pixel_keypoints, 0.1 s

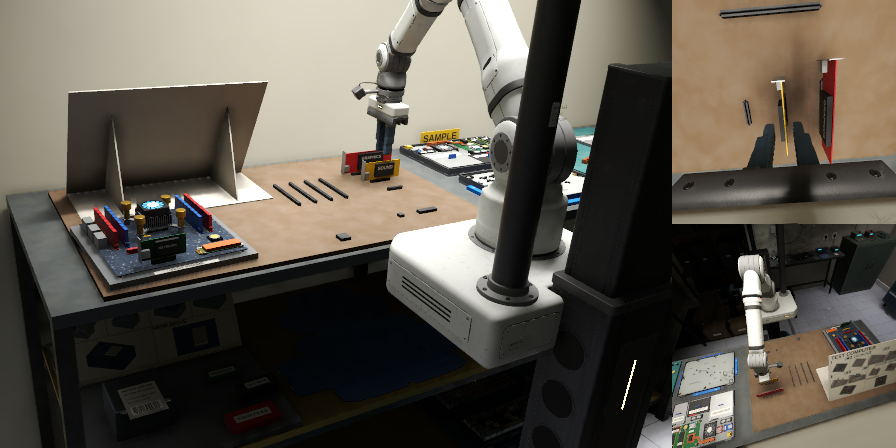R 120 -190 1693, -8 91 41, -51 -39 77, 21. Base. Camera 1430, 6 -92 -39

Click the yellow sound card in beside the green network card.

R552318501551391501542384501 B500500500
